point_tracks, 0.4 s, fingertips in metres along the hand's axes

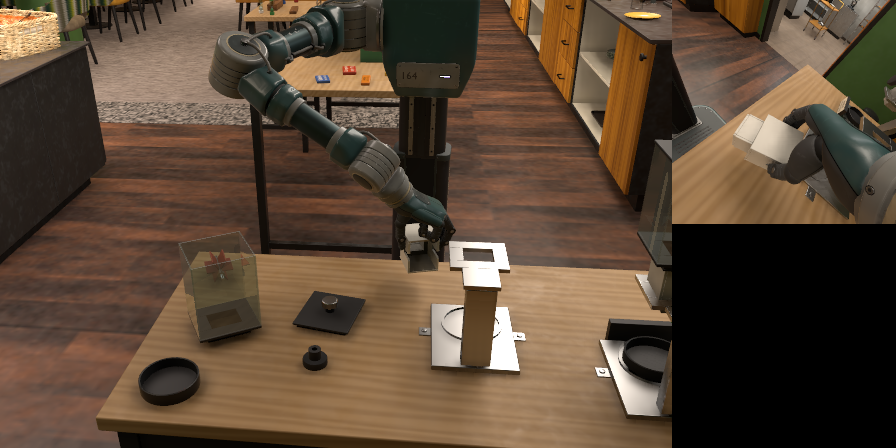R 167 36 1339, -1 80 60, 99 -8 12, 56, tips 16 12 124, 24 83 125, 7 83 125, -10 41 57, -21 41 52. Base. Camera 749, -2 -89 -45
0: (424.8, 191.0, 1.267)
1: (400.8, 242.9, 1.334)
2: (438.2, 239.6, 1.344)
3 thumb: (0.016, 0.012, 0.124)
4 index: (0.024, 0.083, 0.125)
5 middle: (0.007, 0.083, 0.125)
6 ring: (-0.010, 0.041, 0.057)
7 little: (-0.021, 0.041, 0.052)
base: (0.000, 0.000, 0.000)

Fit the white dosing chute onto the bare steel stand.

0: (424.2, 188.7, 1.266)
1: (403.8, 241.2, 1.332)
2: (434.0, 238.4, 1.340)
3 thumb: (0.017, 0.043, 0.118)
4 index: (0.022, 0.066, 0.123)
5 middle: (0.006, 0.065, 0.121)
6 ring: (-0.010, 0.043, 0.056)
7 little: (-0.021, 0.042, 0.051)
